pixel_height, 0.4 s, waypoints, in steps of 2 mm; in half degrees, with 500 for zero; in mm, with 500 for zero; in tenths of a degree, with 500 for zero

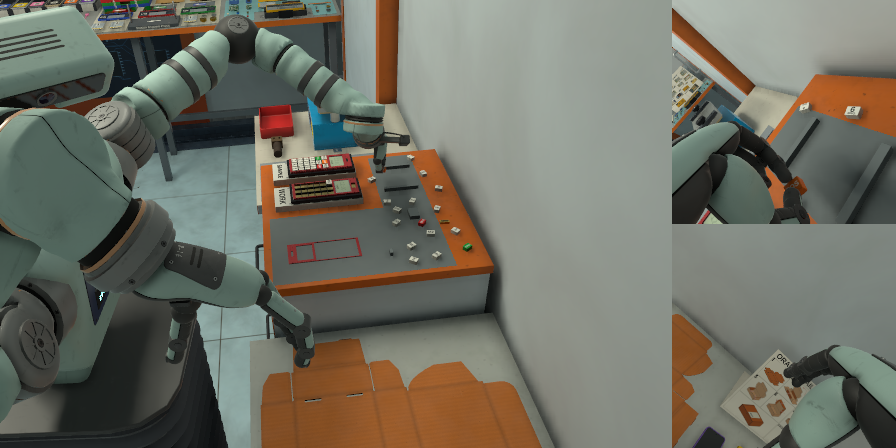R -91 358 317, 0 100 0, 100 0 3, 81, tips 13 -10 103, 18 89 104, 3 90 105. L 72 707 1142, 7 100 0, -16 1 -99, 2, tips 15 -27 91, 16 -47 92, 6 -37 58. Base. Camera 1666, -2 60 80, 100 4 0

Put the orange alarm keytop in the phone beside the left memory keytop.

R237348654 L355169487499572499498t500497499i500503499m500500500 B500500500
